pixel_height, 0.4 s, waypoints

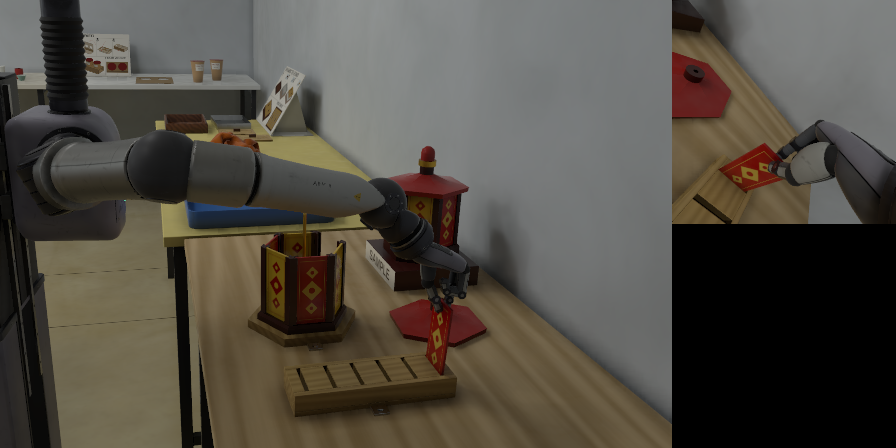R 178 427 926, 8 100 2, 98 -8 21, 0, tips 12 33 104, 14 45 106, 5 37 57, -8 34 52. Base. Camera 564, 1 31 95, 100 -4 0

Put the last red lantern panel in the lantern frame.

R437239234500496500500t501506498i501493498m500500498r500501497 B500500500
